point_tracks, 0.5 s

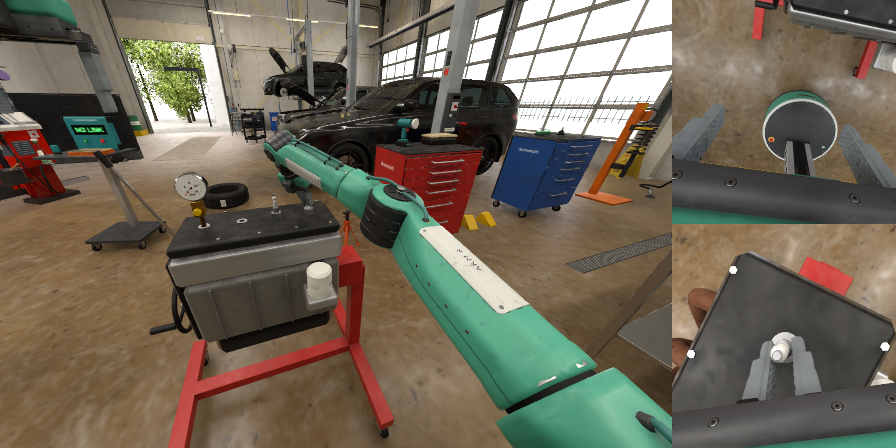R -98 -78 764, 25 63 74, 82 27 -50, 16. L -401 -172 320, 0 88 47, 95 -15 28, 110. Camera 336, 0 -88 -47
0: (292.6, 172.1, 0.675)
1: (302.3, 199.0, 0.773)
2: (310.2, 201.3, 0.755)
10: (-4.9, -12.6, 0.264)
11: (110.6, 103.0, 0.339)
12: (-7.9, 102.8, 0.302)

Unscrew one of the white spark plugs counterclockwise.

0: (298.4, 172.7, 0.666)
1: (303.9, 199.8, 0.764)
2: (309.4, 200.3, 0.760)
10: (-3.5, -12.1, 0.265)
11: (111.3, 103.2, 0.339)
12: (-7.0, 102.8, 0.303)
